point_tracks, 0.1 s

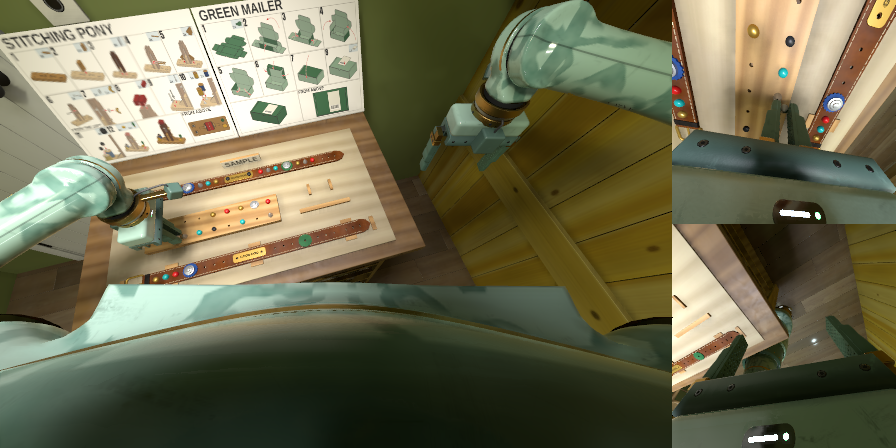R 242 -124 459, 0 41 91, 100 1 0, 110. L -380 28 527, -1 41 91, 27 88 -39, 11. Base. Camera 1398, 0 -40 -91
0: (490.1, 111.9, 0.349)
1: (421.3, 162.4, 0.459)
2: (484.8, 162.8, 0.459)
10: (131.4, 211.8, 0.417)
11: (173.4, 241.0, 0.521)
12: (173.5, 229.1, 0.533)
base: (0.000, 0.000, 0.000)

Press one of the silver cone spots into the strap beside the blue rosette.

0: (490.2, 111.8, 0.349)
1: (421.3, 162.4, 0.459)
2: (484.8, 162.7, 0.459)
10: (144.7, 227.7, 0.407)
11: (184.9, 252.2, 0.512)
12: (184.8, 244.2, 0.520)
